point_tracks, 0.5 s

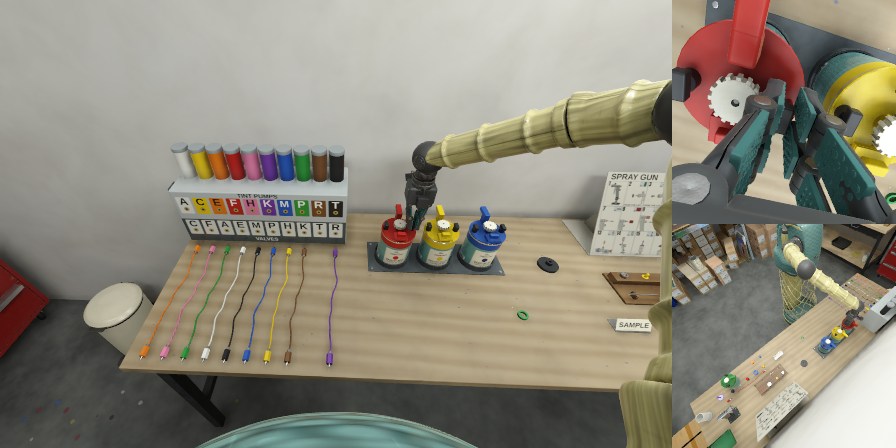R 248 -9 942, 0 73 68, 100 3 -3, 11. Base. Camera 821, 0 -73 -68
0: (419.5, 190.0, 0.860)
1: (407.2, 219.9, 0.942)
2: (416.9, 220.2, 0.941)
base: (0.000, 0.000, 0.000)

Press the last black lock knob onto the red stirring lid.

0: (419.0, 191.5, 0.860)
1: (408.5, 221.5, 0.942)
2: (414.8, 221.7, 0.941)
